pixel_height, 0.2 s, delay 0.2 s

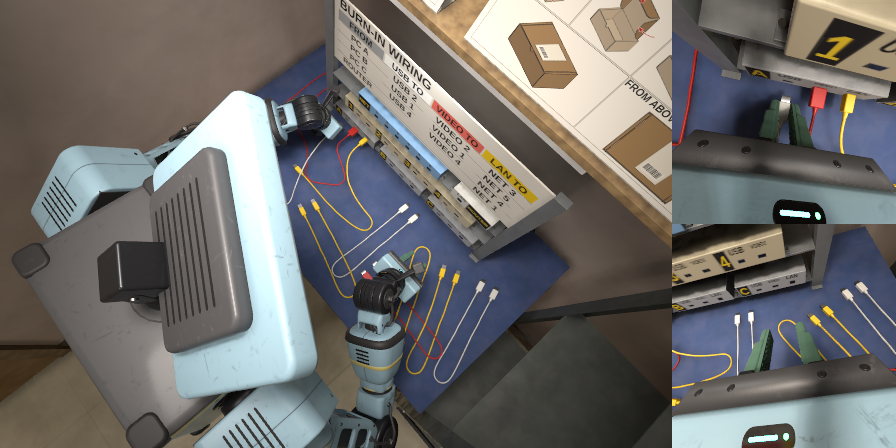R 206 1022 199, 58 65 49, 66 -2 -75, 33. L 7 1113 636, 37 87 32, 64 1 -77, 15. Base. Camera 1166, 0 96 28, 100 0 0

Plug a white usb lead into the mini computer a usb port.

R415261144 L338123053498500502485 B500500500
